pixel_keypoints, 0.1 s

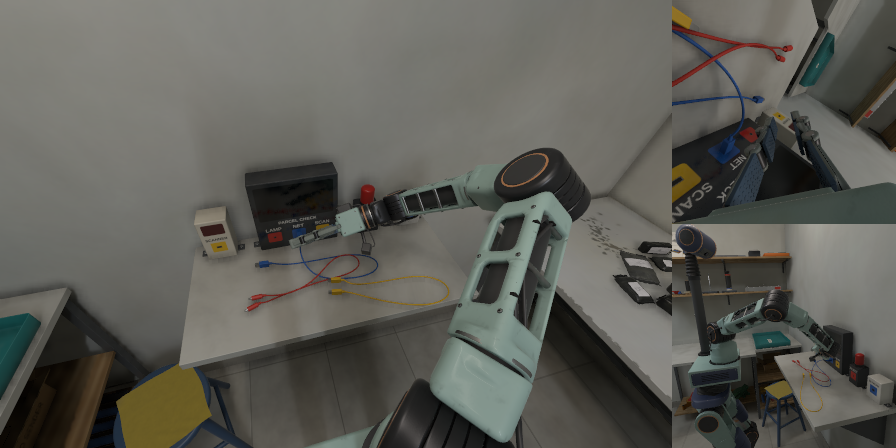R -98 48 784, -93 35 15, -16 0 -99, 26. Base. Camera 681, 0 -74 -67

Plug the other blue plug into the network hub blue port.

R498499490461524496457529496 B500500500
